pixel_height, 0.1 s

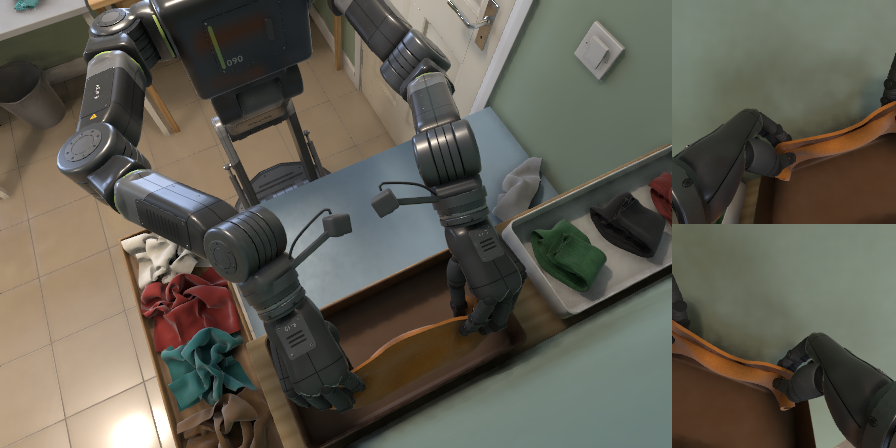R 3 564 26, 37 88 -29, 31 -41 -86, 4, tips 16 34 125, 23 54 127, 5 54 126, -12 45 121, -28 49 109. L 159 563 101, 0 88 -47, -48 41 77, 3, tips 18 -36 125, 25 -53 126, 5 -54 126, -12 -44 120, -28 -49 109. Base. Camera 1043, -3 92 40, 100 3 0

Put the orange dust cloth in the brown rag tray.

R352386462499500499496t503532485i496480491m500490495r500498499l500500500 L466326463499500500497t502468485i494518492m500510495r500500500l500499500 B500500500
